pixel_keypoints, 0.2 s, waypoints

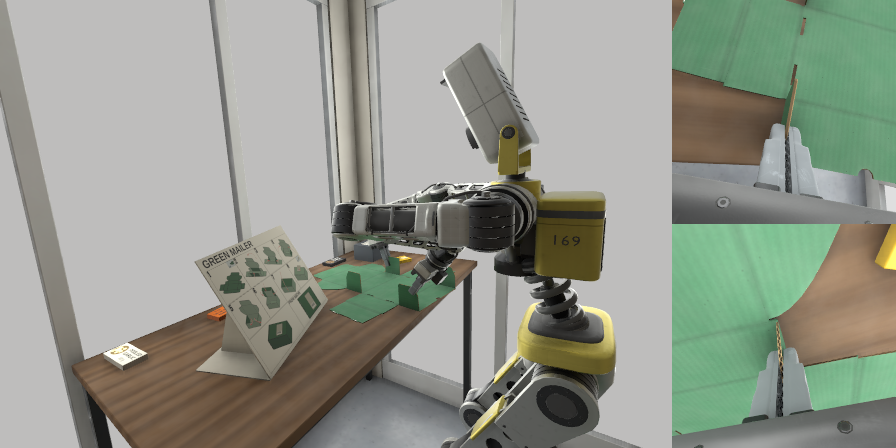R 216 161 1316, 29 96 -8, 72 -16 67, 2. L 235 197 959, -35 75 56, 72 -17 67, 2. Base. Camera 438, -7 -98 -17

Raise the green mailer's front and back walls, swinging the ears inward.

R542515500550557503552557497 L597556501578596498576598504 B500500500
